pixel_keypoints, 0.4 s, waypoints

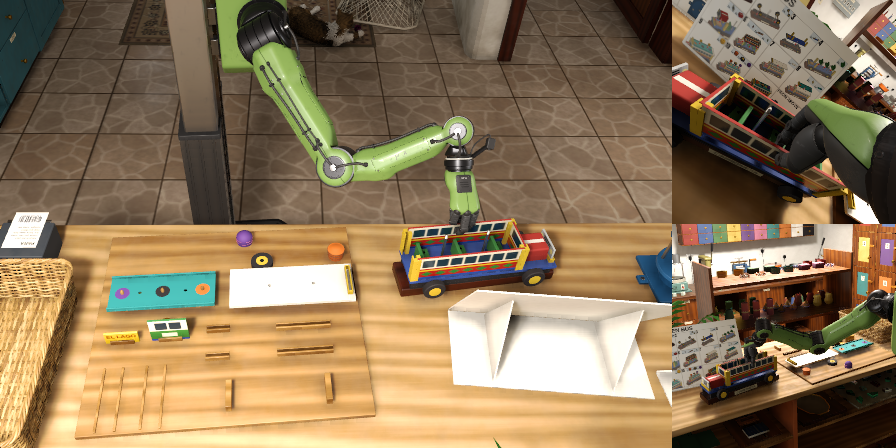R 289 5 1464, -5 70 71, 13 71 -69, 0, tips 14 38 124, 24 53 125, 6 54 125, -10 43 55. Base. Camera 1172, 4 -70 -72

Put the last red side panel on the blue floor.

R632448504622502502623509505t501512496i498494498m500495498r500500500 B500500500
